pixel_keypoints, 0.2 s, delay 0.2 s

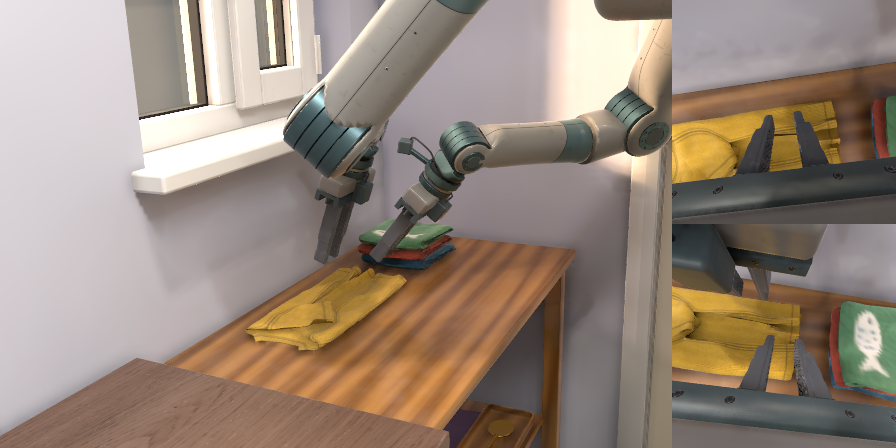R 88 49 1420, -51 69 52, 49 -26 83, 29. L -17 52 1408, -25 87 42, 49 -26 83, 29. Base. Camera 1285, -5 -96 -27

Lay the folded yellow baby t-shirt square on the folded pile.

R591487500548557501559545501 L521456537511532536498543537 B500500500
